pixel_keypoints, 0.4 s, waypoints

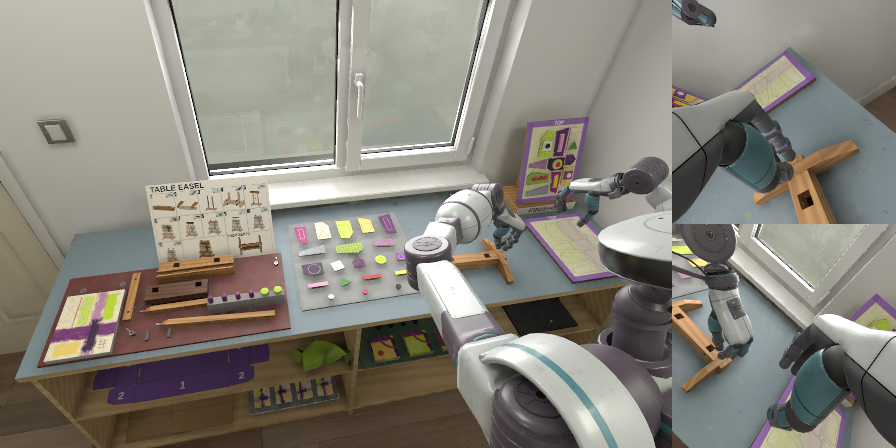R 769 -31 1313, -2 75 66, -44 -61 67, 56, tips 21 20 153, 30 96 154, 6 97 154. L 605 76 1456, -2 74 67, -99 9 -13, 0, tips 19 -45 152, 31 -65 155, 5 -65 154. Base. Camera 1112, 2 -75 -67

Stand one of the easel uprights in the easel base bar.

R748440500743496497722473502t500499500i500500500m500500500 L675493500660530499668529500t502496501i499500500m501500501 B502527493
